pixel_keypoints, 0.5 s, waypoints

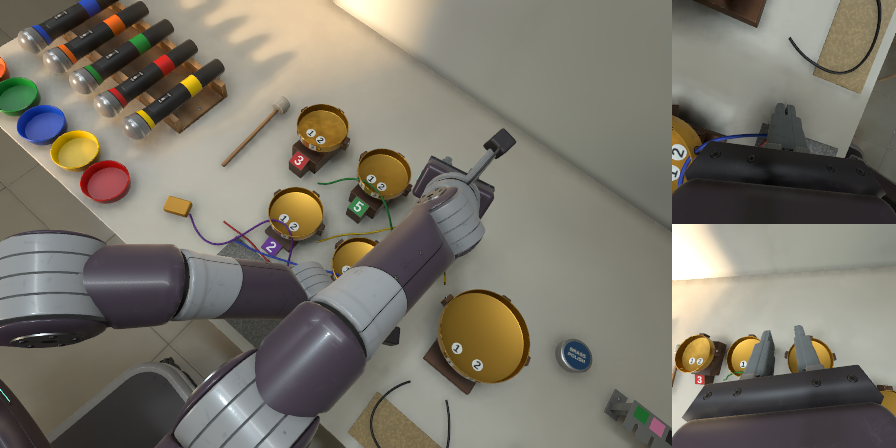R 187 -79 652, 31 -35 89, 87 47 -12, 30. L 30 214 707, 28 57 77, -48 78 -39, 2. Camera 749, 10 -40 -91

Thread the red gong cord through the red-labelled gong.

R614456501 L488657503505709500511696497
